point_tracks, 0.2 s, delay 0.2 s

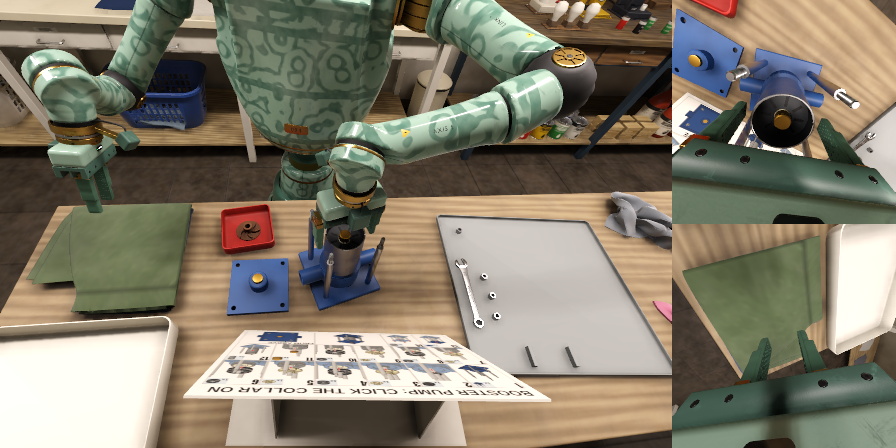R -451 -46 595, -15 82 56, 14 57 -81, 38. L 19 20 609, -7 58 81, 93 -26 27, 100. Base. Camera 660, 8 -59 -81
0: (80.2, 138.1, 0.528)
1: (106.6, 191.4, 0.618)
2: (92.3, 207.0, 0.571)
10: (351.7, 192.7, 0.512)
11: (371.8, 225.1, 0.625)
12: (315.7, 241.5, 0.593)
base: (0.000, 0.000, 0.000)

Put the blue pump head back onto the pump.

0: (80.2, 138.0, 0.528)
1: (106.6, 191.3, 0.618)
2: (92.3, 206.8, 0.571)
10: (327.9, 170.5, 0.456)
11: (355.3, 212.3, 0.567)
12: (290.9, 226.1, 0.538)
